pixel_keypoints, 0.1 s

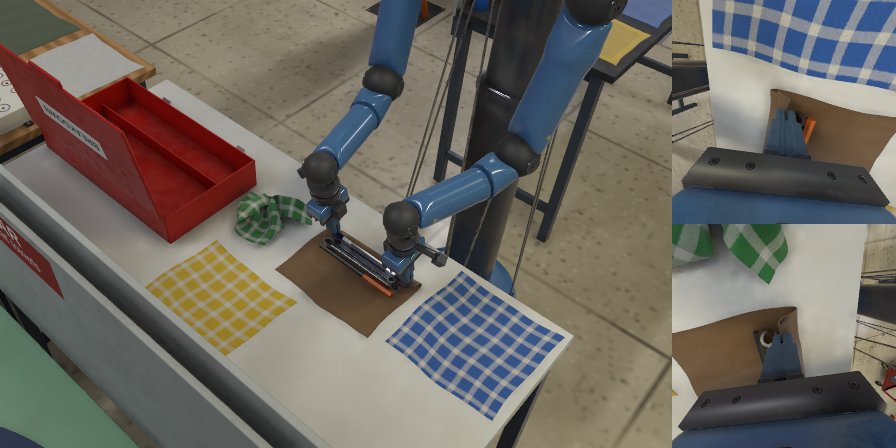R -7 4 1727, 12 56 82, 66 -67 36, 2. L 160 117 1625, 12 56 82, -66 66 -36, 2. Base. Camera 1305, 3 -69 -72

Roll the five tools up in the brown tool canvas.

R487464498492508501496502499 L562540498562585499570571500 B500500500
